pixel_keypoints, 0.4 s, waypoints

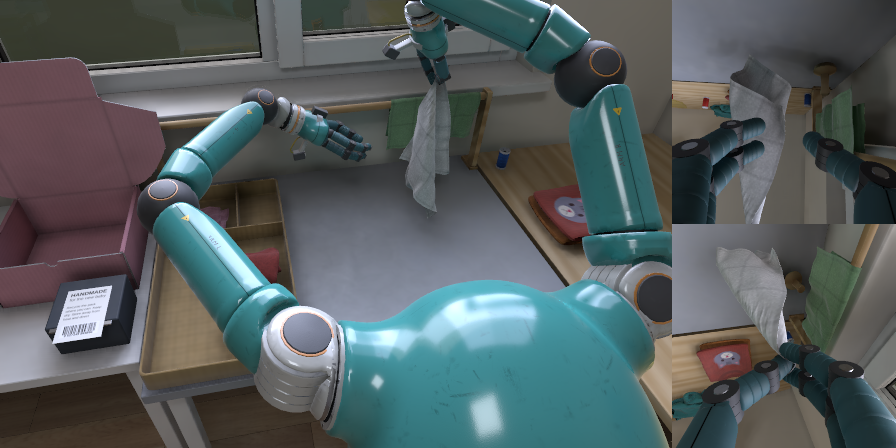R 201 -286 902, 35 39 85, -31 -81 50, 0, tips 0 -2 145, 12 4 148, -12 4 148. L 52 -176 1017, 86 24 44, -20 -64 74, 33, tips 0 26 146, 12 -24 147, -12 -25 147. Base. Camera 721, 0 -76 -65

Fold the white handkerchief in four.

R590211500t500512494i500487494m500487493 L477351505522368507528388502t500500500i500500500m500500500 B500500500
